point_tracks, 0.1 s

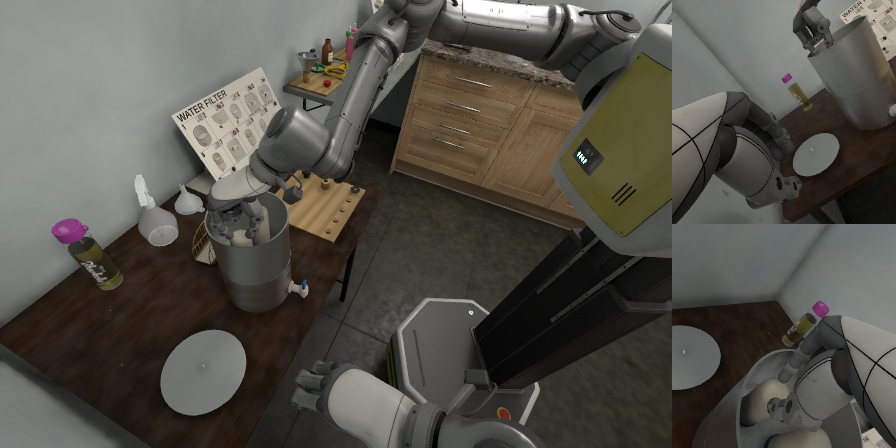R -187 18 589, -10 68 73, -99 1 -14, 10, tips 15 31 134, 16 69 135, 6 47 77, -11 44 69. L -12 245 437, -42 48 77, 80 60 6, 28, tips 15 -28 134, 25 -73 135, 7 -73 135, -11 -73 131. Base. Camera 710, 9 -67 -73
0: (228.0, 184.3, 0.502)
1: (245.7, 232.1, 0.591)
2: (229.5, 232.3, 0.587)
3: (0.015, 0.031, 0.134)
4: (0.016, 0.069, 0.135)
5: (0.006, 0.047, 0.077)
6: (-0.011, 0.044, 0.069)
10: (369.1, 388.6, 0.345)
11: (340.0, 403.8, 0.438)
12: (313.1, 384.8, 0.436)
13: (0.015, -0.028, 0.134)
14: (0.025, -0.073, 0.135)
15: (0.007, -0.073, 0.135)
16: (-0.011, -0.073, 0.131)
base: (0.000, 0.000, 0.000)

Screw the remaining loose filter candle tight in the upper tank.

0: (229.6, 190.7, 0.512)
1: (244.5, 237.3, 0.600)
2: (234.4, 235.8, 0.600)
3: (0.015, 0.038, 0.133)
4: (0.017, 0.062, 0.133)
5: (0.006, 0.047, 0.076)
6: (-0.011, 0.044, 0.068)
10: (367.3, 388.9, 0.345)
11: (339.1, 404.3, 0.439)
12: (311.7, 385.0, 0.436)
13: (0.014, -0.028, 0.134)
14: (0.025, -0.072, 0.135)
